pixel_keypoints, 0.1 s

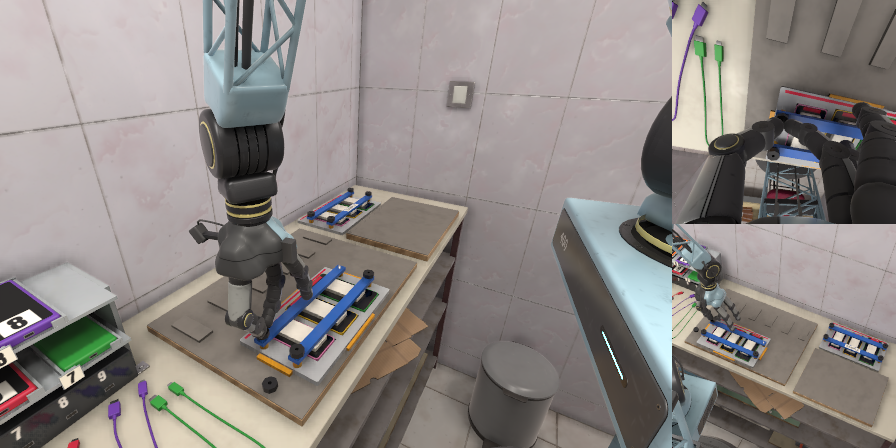R -115 149 538, 0 90 43, 37 -40 84, 0, tips 0 -13 176, 30 97 175, 0 10 178, -30 95 177. Camera 447, 1 -90 -43

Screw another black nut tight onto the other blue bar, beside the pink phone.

R419545499420647502434637498t500510496i500497501m500485493r500500500
